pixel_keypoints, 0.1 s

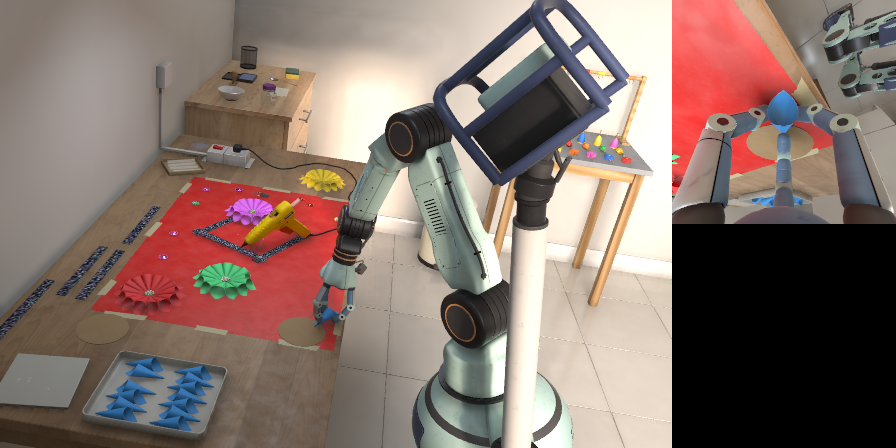R -22 225 1655, -27 92 30, 32 38 -87, 32, tips 0 -24 148, 19 10 146, -23 13 147. Base. Camera 1722, 13 -88 -45

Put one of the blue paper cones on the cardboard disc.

R503569500487624502495642498t500496499i506504501m500500500
